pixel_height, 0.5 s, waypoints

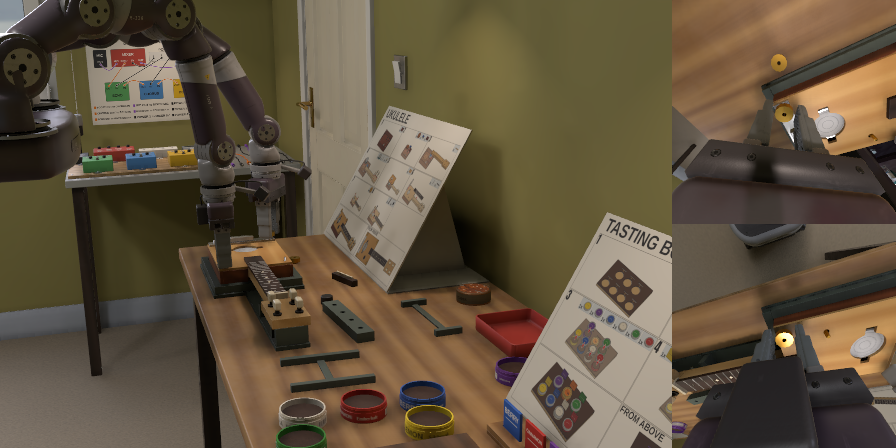R -240 477 1659, 2 100 1, -18 -1 98, 31. L -164 470 1859, 0 100 0, -33 -1 -94, 31. Base. Camera 549, -1 24 97, 100 3 0

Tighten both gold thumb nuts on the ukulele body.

R223258072500501500469 L268229078500501500469 B500500500
